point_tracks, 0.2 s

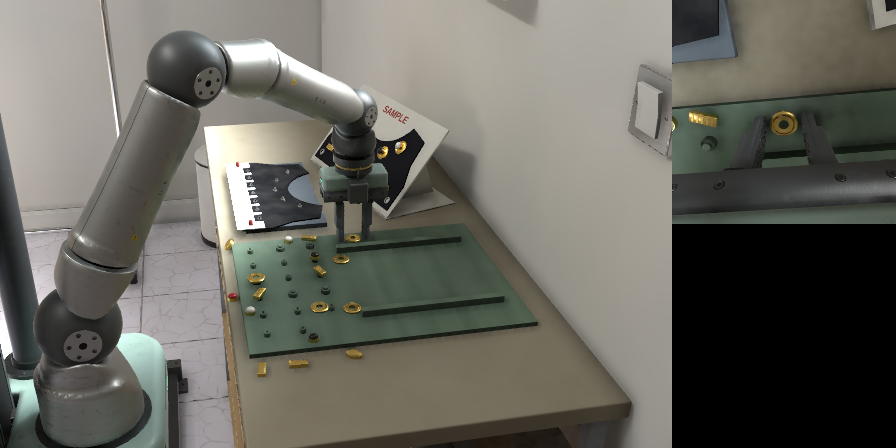R 30 15 1400, 0 89 45, 98 -9 17, 34. Camera 671, 0 -89 -45
0: (352.6, 169.0, 1.345)
1: (336.9, 232.8, 1.395)
2: (366.9, 230.1, 1.404)

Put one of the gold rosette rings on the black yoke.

0: (352.4, 169.2, 1.344)
1: (346.1, 232.2, 1.397)
2: (357.3, 231.2, 1.400)
